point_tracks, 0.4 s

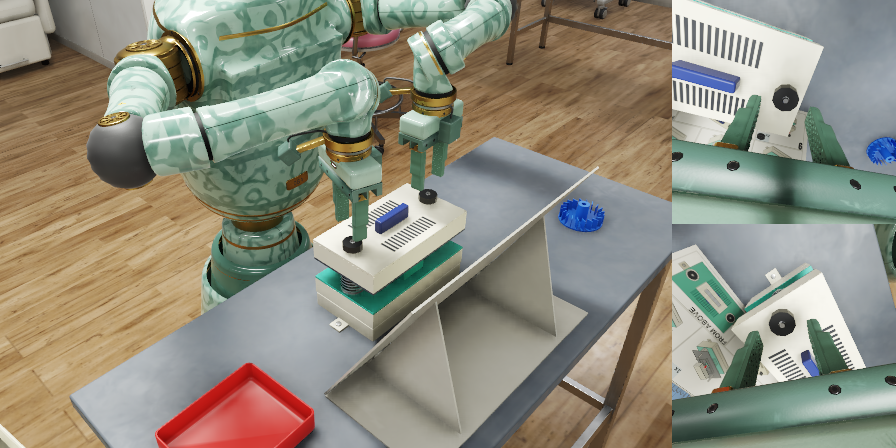R 22 -3 942, 4 81 58, -43 -51 74, 48. L 153 -81 1042, 3 82 57, 66 -44 60, 48. Base. Camera 1536, -3 -81 -58
0: (347.8, 150.9, 0.872)
1: (360.2, 233.1, 0.917)
2: (339.8, 210.0, 0.967)
10: (431.6, 107.4, 0.973)
11: (438.6, 166.3, 1.062)
12: (415.1, 182.5, 1.022)
base: (0.000, 0.000, 0.000)

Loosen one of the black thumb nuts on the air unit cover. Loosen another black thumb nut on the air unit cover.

0: (349.9, 173.7, 0.889)
1: (361.8, 253.2, 0.934)
2: (341.8, 229.5, 0.984)
10: (432.1, 129.0, 0.995)
11: (438.7, 184.9, 1.084)
12: (416.0, 201.6, 1.043)
